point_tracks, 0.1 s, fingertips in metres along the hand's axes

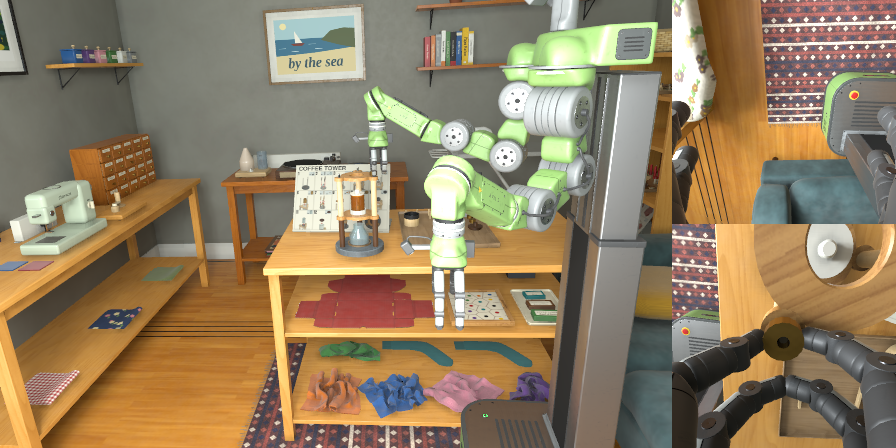R 154 -189 1787, 5 95 31, -2 -31 95, 20, tips 18 -18 146, 18 18 146, -18 6 141, -18 -4 141. L 221 161 989, 5 95 30, 14 -31 94, 126, tips 18 74 147, 18 -74 147, -18 -74 147, -18 74 147. Base. Camera 685, -5 -95 -31
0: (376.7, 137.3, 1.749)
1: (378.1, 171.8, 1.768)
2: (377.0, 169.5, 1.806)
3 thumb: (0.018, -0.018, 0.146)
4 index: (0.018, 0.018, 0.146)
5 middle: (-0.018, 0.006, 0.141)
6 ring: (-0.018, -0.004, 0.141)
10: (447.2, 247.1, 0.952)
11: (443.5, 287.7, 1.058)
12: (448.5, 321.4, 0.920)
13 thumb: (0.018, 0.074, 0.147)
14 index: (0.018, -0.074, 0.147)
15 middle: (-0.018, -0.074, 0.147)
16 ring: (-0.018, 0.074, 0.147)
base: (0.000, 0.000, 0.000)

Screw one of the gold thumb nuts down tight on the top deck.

0: (376.8, 137.1, 1.749)
1: (378.0, 171.2, 1.774)
2: (377.2, 169.7, 1.799)
3 thumb: (0.018, -0.008, 0.142)
4 index: (0.018, 0.003, 0.140)
5 middle: (-0.018, -0.004, 0.136)
6 ring: (-0.018, 0.006, 0.136)
10: (447.3, 247.0, 0.952)
11: (443.6, 287.6, 1.057)
12: (448.6, 321.4, 0.920)
